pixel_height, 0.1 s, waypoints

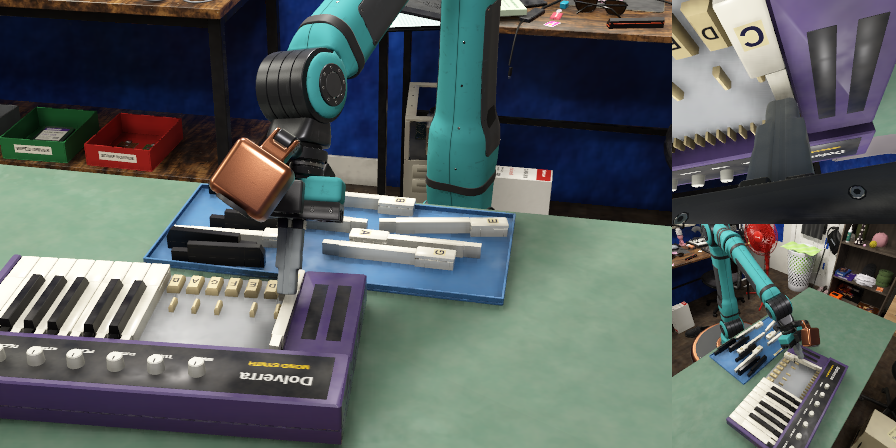R -59 592 937, -8 84 -54, 99 1 -13, 0. Camera 660, 0 48 88, 100 1 0

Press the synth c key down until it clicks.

R282290068500498500500
